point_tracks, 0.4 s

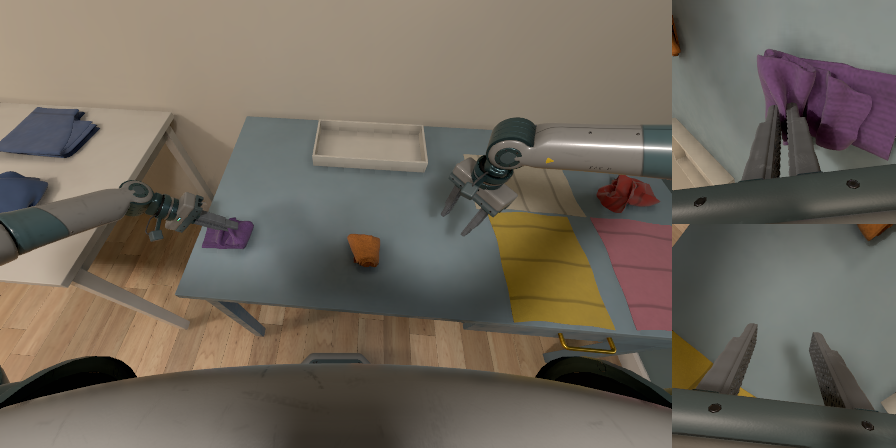R 312 -8 704, 0 52 85, -55 -72 44, 60. L -322 9 842, 68 28 67, -71 48 52, 8. Base. Head 0 58. Camera 1582, 0 -53 -85
0: (475.8, 191.3, 0.602)
1: (467.0, 231.3, 0.687)
2: (444.2, 209.4, 0.722)
10: (191.2, 214.3, 0.761)
11: (229.2, 228.0, 0.850)
12: (233.8, 223.7, 0.835)
base: (0.000, 0.000, 0.000)
head: (0.000, 1.011)

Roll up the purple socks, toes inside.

0: (475.9, 191.3, 0.602)
1: (467.0, 231.3, 0.687)
2: (444.2, 209.4, 0.722)
10: (192.0, 212.7, 0.759)
11: (228.2, 228.2, 0.850)
12: (234.3, 223.3, 0.834)
head: (0.002, 1.011)
